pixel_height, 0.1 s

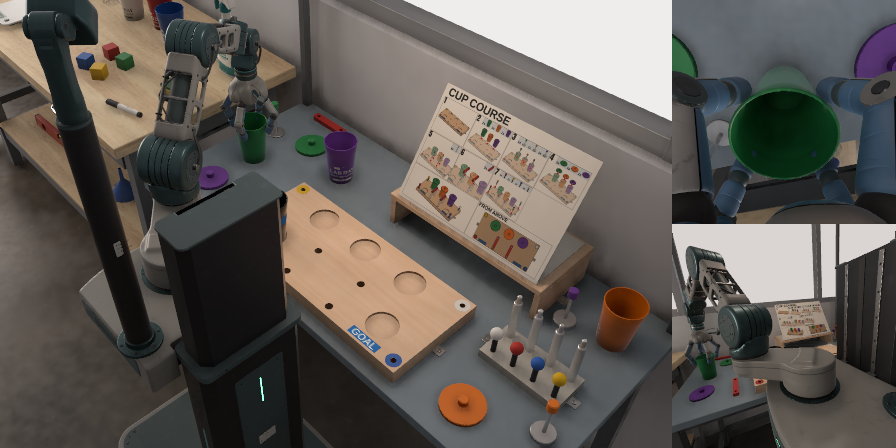R -243 1151 1664, 0 100 0, -95 0 30, 84, tips 0 -51 157, 51 0 158, 0 51 158, -51 0 158. Base. Camera 1226, 0 68 74, 100 0 0

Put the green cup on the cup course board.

R250124075500500500483t500511498i486500497m500486497r514500497 B500500500
